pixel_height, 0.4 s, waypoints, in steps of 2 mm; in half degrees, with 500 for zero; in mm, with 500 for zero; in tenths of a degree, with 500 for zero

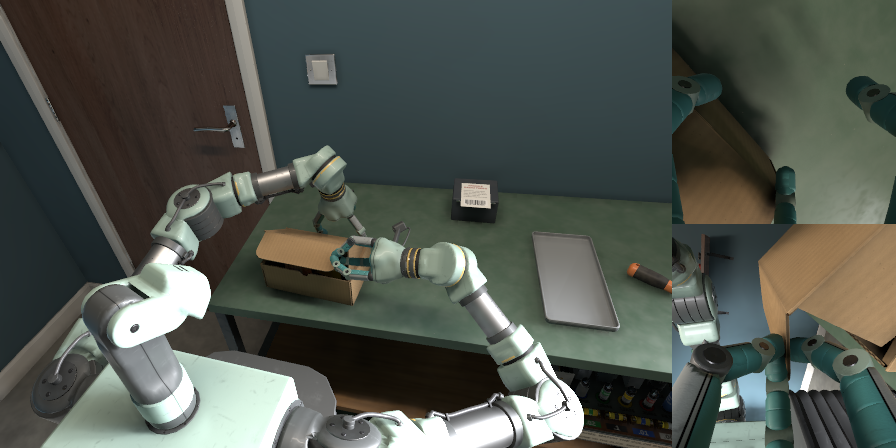R -48 607 673, -90 20 39, 6 94 -34, 0, tips 0 -7 145, 3 7 146, -9 -2 145. L -33 672 868, 13 93 35, 33 -37 87, 99, tips 0 58 147, 51 -28 147, -49 -27 146. Base. Camera 1580, -5 61 79, 100 9 0

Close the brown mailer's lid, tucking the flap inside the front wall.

R339261477532504477526t500521486i476479476m530490477 L345225453500500500504t500500500i499497499m498494500 B500500500
